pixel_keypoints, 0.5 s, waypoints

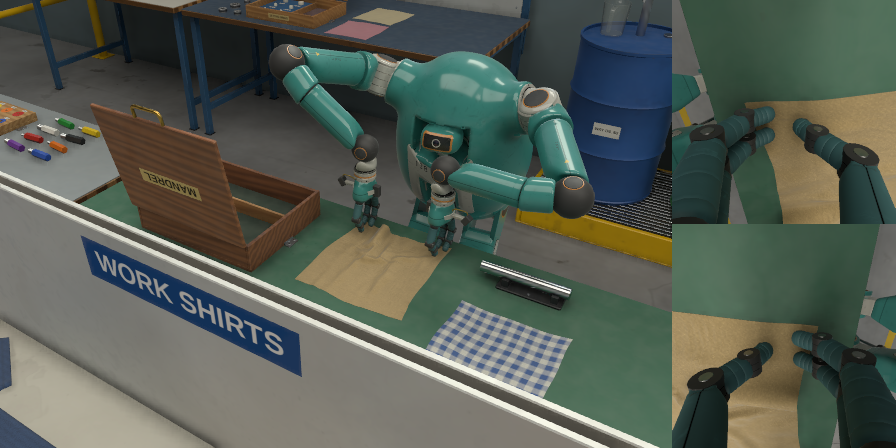R 80 -1 1759, 2 83 55, 51 -48 71, 18, tips 0 -19 146, 12 16 147, -12 16 146. L 270 63 1658, 2 82 57, -63 45 -63, 17, tips 0 17 145, 12 -17 146, -12 -16 146. Base. Camera 983, -2 -83 -56

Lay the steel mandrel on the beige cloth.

R528442506525501508530492505t500504499i500503501m500500500 L614482495605545494615533496t500502501i500500500m500500500 B500500500
